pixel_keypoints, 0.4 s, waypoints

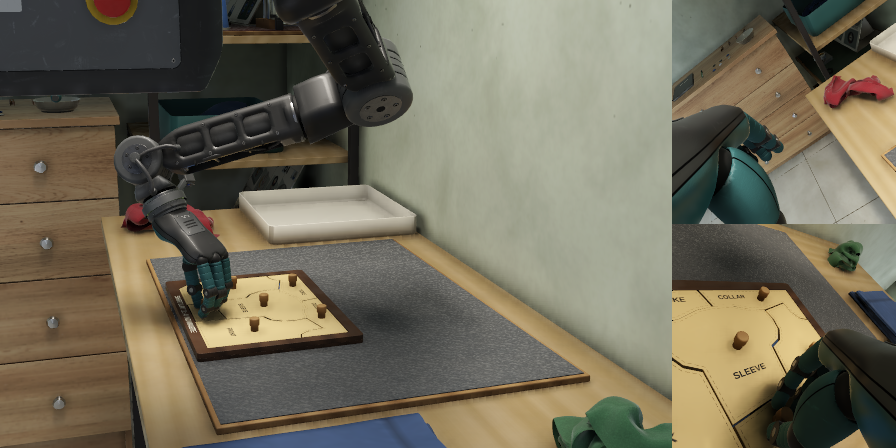R -193 114 1318, -2 96 29, 79 20 -58, 10, tips 15 36 124, 22 62 124, 3 60 121, -13 72 122. L -425 -203 1359, -1 97 25, 29 24 -93, 96, tips 15 12 123, 21 -106 124, 4 -106 125, -13 -107 122. Base. Camera 478, 1 -97 -25

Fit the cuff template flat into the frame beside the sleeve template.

R368445491357557495381569487t500488500i499507501m500508504r500497500 L215178500 B500500500
